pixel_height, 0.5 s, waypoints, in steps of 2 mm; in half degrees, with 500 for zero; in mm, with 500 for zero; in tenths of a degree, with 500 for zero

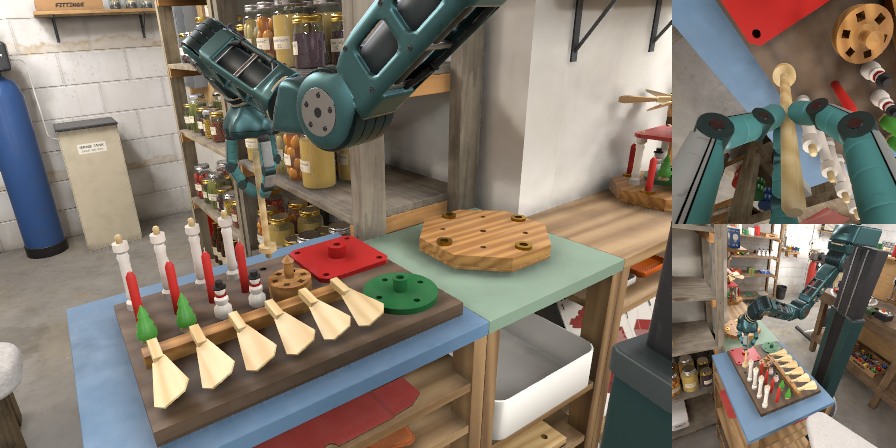R -145 237 798, 0 100 0, -50 0 -87, 5, tips 0 -8 152, 11 6 152, -11 6 152. Base. Camera 1213, -2 36 93, 100 6 0

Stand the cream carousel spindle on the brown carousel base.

R363157504500529500502t500516490i477486484m522487484 B500500500
